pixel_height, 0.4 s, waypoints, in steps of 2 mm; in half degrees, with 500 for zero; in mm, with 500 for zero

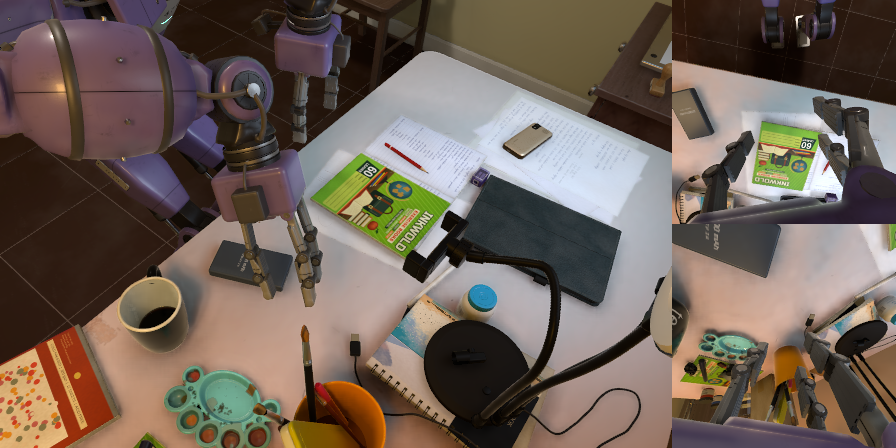R -31 524 316, 25 85 -45, 96 -29 -1, 48. L -18 507 636, 0 100 0, 23 0 97, 90. Camera 1406, 5 78 62, 100 -6 0

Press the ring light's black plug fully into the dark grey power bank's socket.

R324307411493536484500 L307114450500500500500
